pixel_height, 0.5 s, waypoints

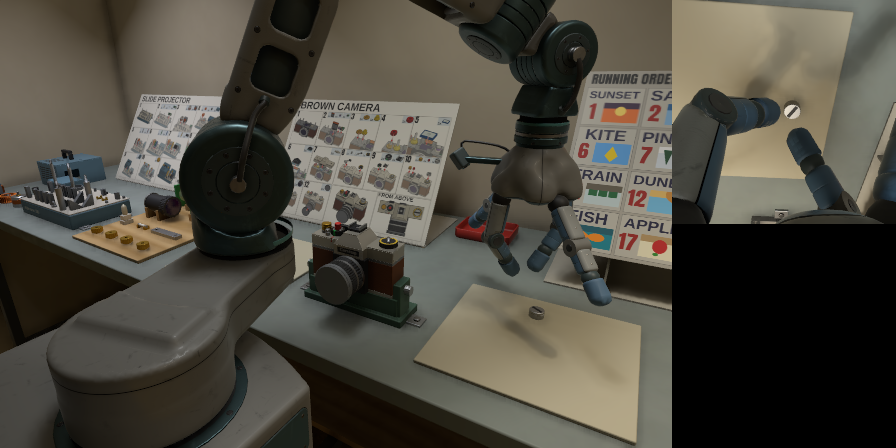R 249 259 533, 1 100 0, 97 -1 25, 15, tips 0 -18 158, 124 0 139, 0 17 157, -124 0 139. Base. Camera 350, -1 35 94, 100 3 0

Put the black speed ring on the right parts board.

R422215155499431500501t500501499i500500500m500500500r500500500 B500500500
